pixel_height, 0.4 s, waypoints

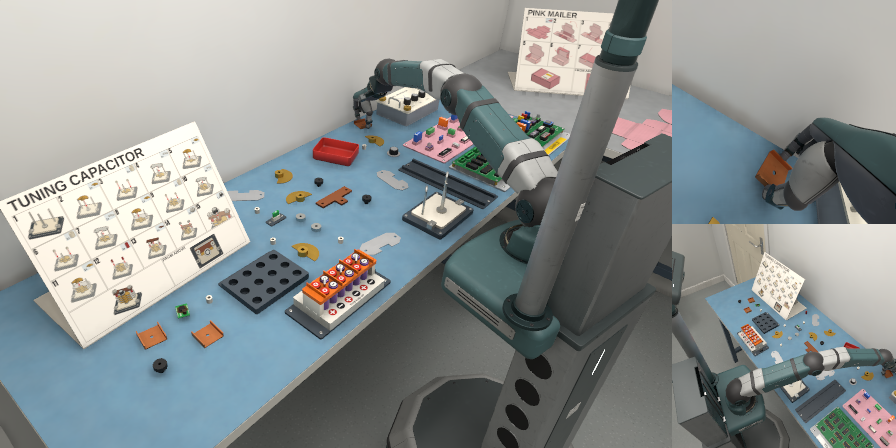R 112 782 1597, 6 100 4, -50 0 87, 26, tips 15 18 124, 15 73 126, 6 44 67. Base. Camera 797, 2 60 80, 100 -3 0

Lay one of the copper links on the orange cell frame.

R362120015492528518485t500507499i501493499m500500500
